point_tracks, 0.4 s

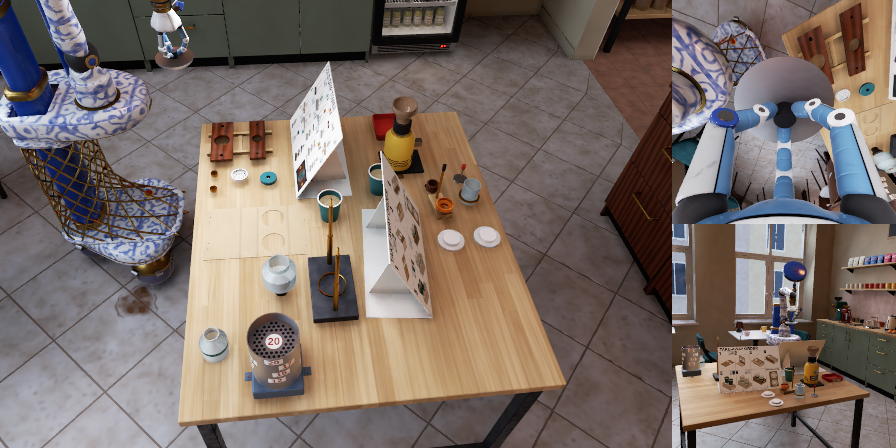R -535 -565 1752, -2 65 76, 65 59 -48, 19, tips 0 -17 145, 16 9 145, -15 9 145. Base. Camera 2106, 2 -65 -76
0: (163.7, 16.6, 1.660)
1: (169.1, 48.4, 1.761)
2: (175.2, 53.6, 1.742)
3: (0.000, -0.017, 0.145)
4: (0.016, 0.009, 0.145)
5: (-0.015, 0.009, 0.145)
base: (0.000, 0.000, 0.000)

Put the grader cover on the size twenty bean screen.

0: (163.4, 16.2, 1.660)
1: (170.0, 49.1, 1.758)
2: (173.8, 52.3, 1.746)
3: (0.001, 0.002, 0.134)
4: (-0.013, -0.005, 0.125)
5: (0.013, -0.005, 0.124)
base: (0.000, -0.014, 0.035)
